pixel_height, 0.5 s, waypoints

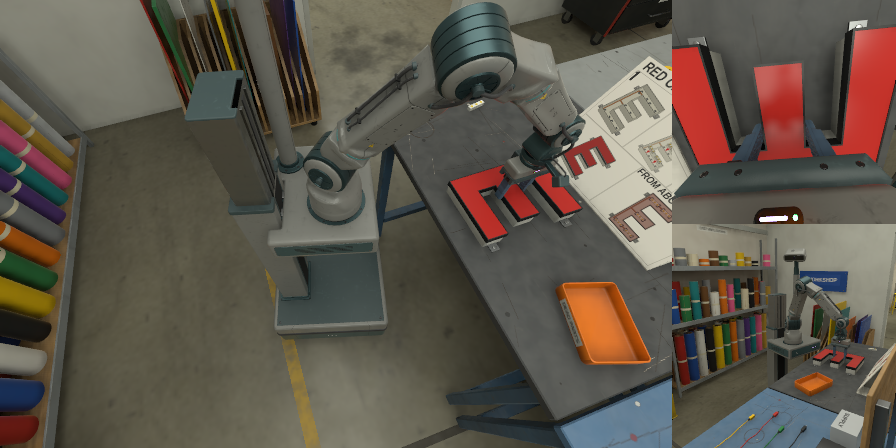R 438 702 500, 0 100 0, -95 0 -32, 57. Base. Camera 749, -4 86 50, 100 5 0

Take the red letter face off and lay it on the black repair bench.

R513184066500500500490 B500500500
